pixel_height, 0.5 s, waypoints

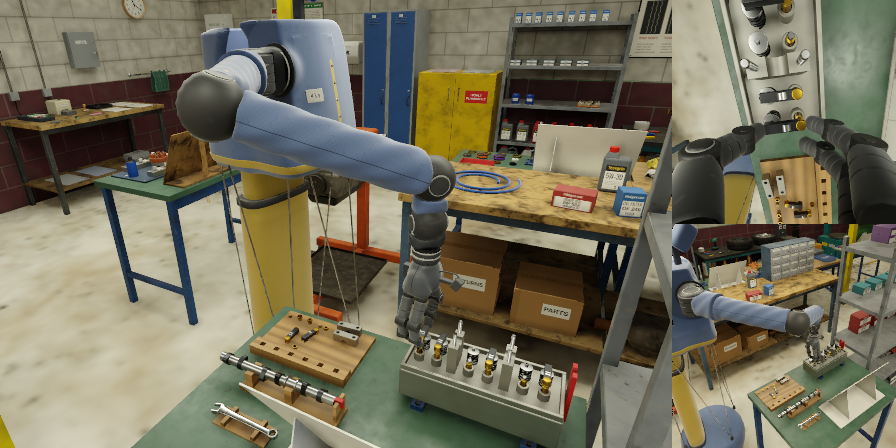R 181 618 801, 0 100 0, -63 0 -77, 47, tips 0 -36 177, 15 37 179, -15 31 177. Camera 763, -1 41 91, 100 2 0

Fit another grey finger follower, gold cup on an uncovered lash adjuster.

R420328141500500500485t500505499i500490498m500500500
